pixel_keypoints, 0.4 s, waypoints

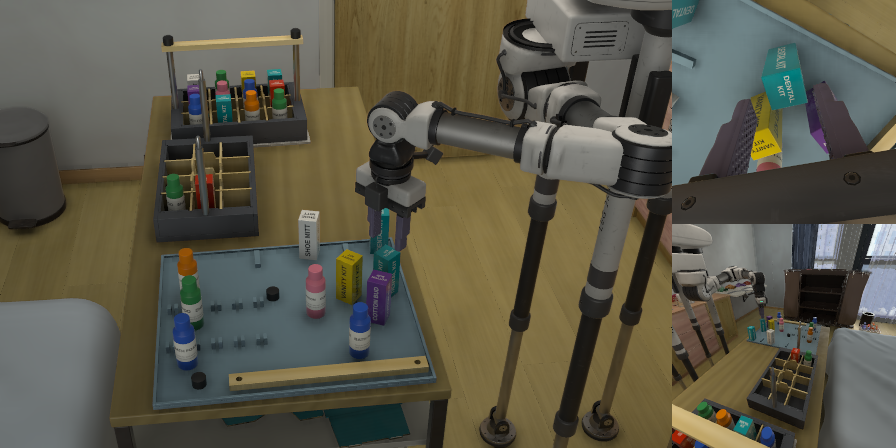R 87 20 1408, 0 81 58, 73 40 -56, 46. Base. Camera 959, 0 -82 -58

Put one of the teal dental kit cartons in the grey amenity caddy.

R552462520536536518564560519 B500500500
